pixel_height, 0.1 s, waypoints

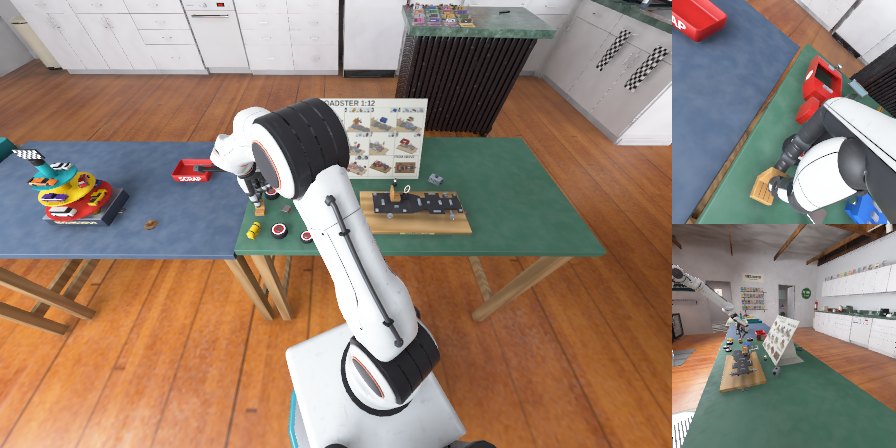R -281 682 641, 1 99 -14, 3 14 99, 0, tips 22 53 177, 23 79 178, 9 62 104, -14 57 92, -30 56 83. Base. Camera 733, 0 79 61, 100 0 0

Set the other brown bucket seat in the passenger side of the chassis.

R257199052500500500501t501512495i502488496m500500493r500500494l501502495
